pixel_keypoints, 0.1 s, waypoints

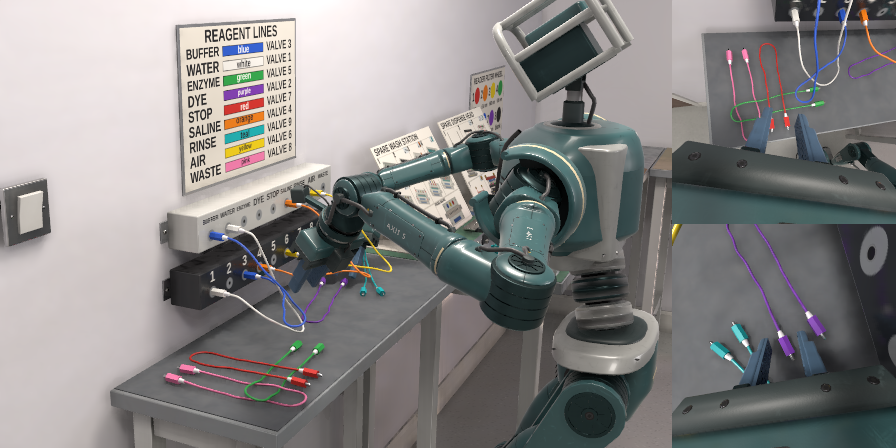R 19 108 1990, -26 93 -24, -89 -13 45, 35. L -52 95 1447, -41 67 62, 72 -19 67, 31. Base. Camera 1516, 1 -96 -26

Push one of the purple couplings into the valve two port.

R519507502517583503496577502 L497513500 B500500500
